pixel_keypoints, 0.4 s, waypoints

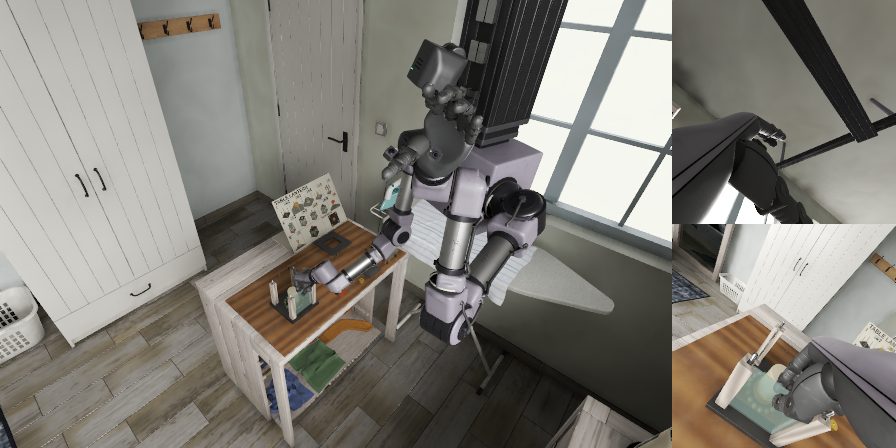R -146 290 1567, -9 77 63, -76 -46 46, 1, tips 15 38 124, 21 54 126, 5 54 125, -12 43 55, -28 41 51. L 96 -112 470, -57 27 -77, -41 73 55, 96, tips 15 12 123, 26 -105 124, 5 -106 125, -16 -106 122, -40 -102 103. Base. Camera 1322, 0 -79 -61

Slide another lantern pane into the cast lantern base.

R466571500468604498462596503t500493500i501509499m500508500r500498507l501497506 L606357500 B499500500
